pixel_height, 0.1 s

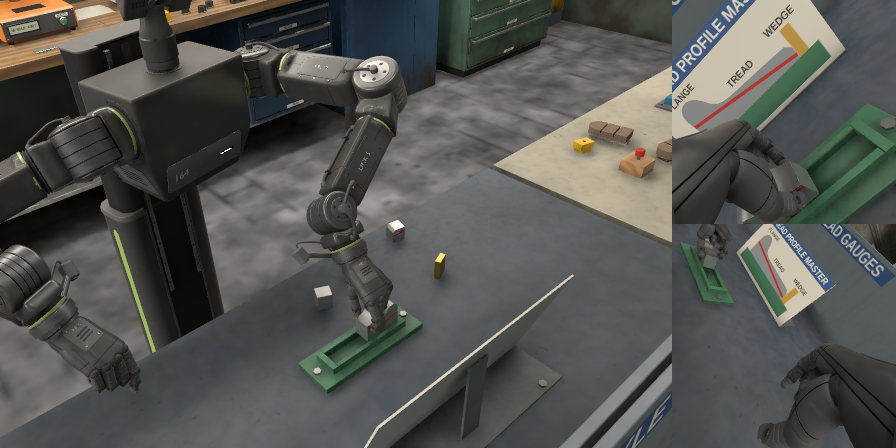R -344 656 568, 0 100 1, 94 0 -35, 27, tips 13 12 105, 12 67 106, 5 37 62, -8 34 55, -18 33 50. L 17 749 764, 1 100 -1, -63 1 77, 15, tips 13 -20 104, 13 -57 105, 6 -38 53, -8 -36 47, -18 -35 43. Base. Camera 806, -3 57 82, 100 5 0

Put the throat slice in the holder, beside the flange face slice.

R116380151500500500501t500500500i500500500m500500499r500500500l500500500 L367323049500500500485t502483495i502517495m500500500r500500500l500500500 B500500500
